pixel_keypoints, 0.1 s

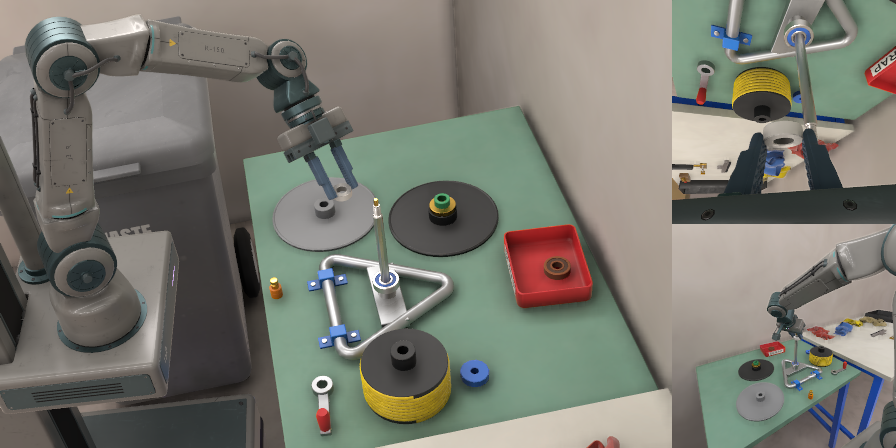R 8 -61 1734, 44 89 6, 84 -44 33, 30. Camera 1379, -12 -73 -68

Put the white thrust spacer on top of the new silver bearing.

R492338481520441484530433479
